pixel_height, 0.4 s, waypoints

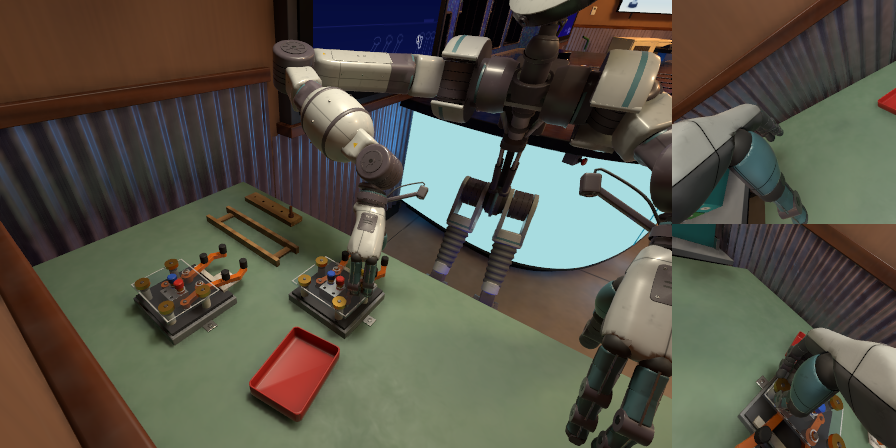R 85 517 537, 0 100 -4, -35 -4 -94, 19, tips 21 39 153, 34 79 154, 9 78 154. L 312 359 222, -1 100 0, 55 1 84, 119, tips 21 14 152, 30 -130 154, 6 -130 154. Base. Camera 600, 2 56 83, 100 -4 0

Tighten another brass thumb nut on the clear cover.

R365283080500522500483t505536486i498483494m499484494 L589380241i500500500m500500500 B500500500
